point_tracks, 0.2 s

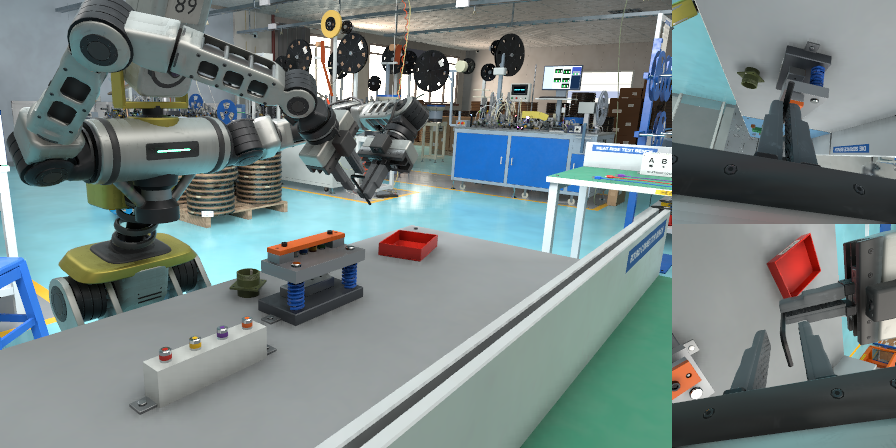R 32 -91 964, 45 57 69, 49 -80 34, 30. L 60 -65 1012, -48 81 -35, 75 17 -63, 5. Base. Camera 1143, 2 -97 -24
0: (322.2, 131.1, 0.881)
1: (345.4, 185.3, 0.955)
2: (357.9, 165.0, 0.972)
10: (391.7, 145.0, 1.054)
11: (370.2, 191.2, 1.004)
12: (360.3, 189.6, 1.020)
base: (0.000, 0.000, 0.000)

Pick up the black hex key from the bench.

0: (325.6, 136.2, 0.890)
1: (348.4, 189.4, 0.964)
2: (360.8, 169.3, 0.981)
10: (391.6, 144.9, 1.054)
11: (369.2, 190.9, 1.006)
12: (361.2, 189.6, 1.018)
